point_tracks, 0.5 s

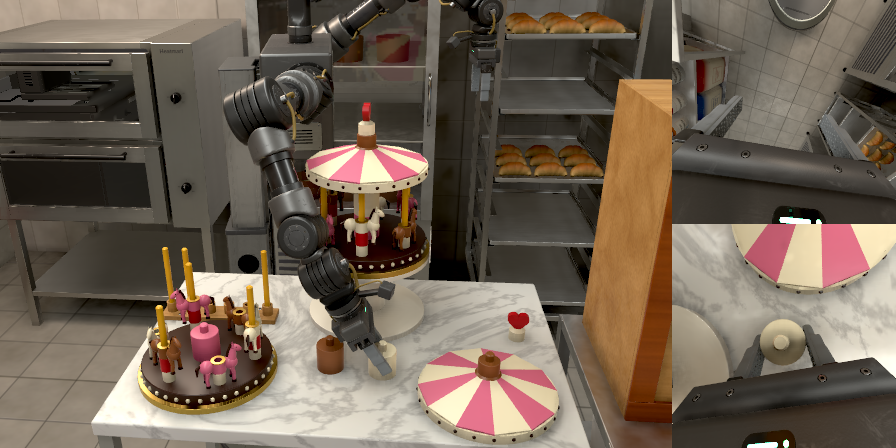R 88 250 1226, 52 78 34, 0 40 -92, 52. L 386 -356 1769, 2 92 40, -1 -40 92, 110. Base. Camera 755, -2 -92 -40
0: (349.1, 309.5, 1.185)
1: (380.9, 346.1, 1.259)
2: (383.4, 368.7, 1.193)
10: (481.8, 44.7, 1.721)
11: (473.8, 85.3, 1.829)
12: (483.8, 95.9, 1.710)
base: (0.000, 0.000, 0.000)

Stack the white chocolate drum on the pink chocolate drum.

0: (348.6, 301.3, 1.177)
1: (380.8, 339.0, 1.249)
2: (382.8, 360.3, 1.187)
10: (481.7, 44.6, 1.721)
11: (473.7, 85.2, 1.829)
12: (483.7, 95.8, 1.710)
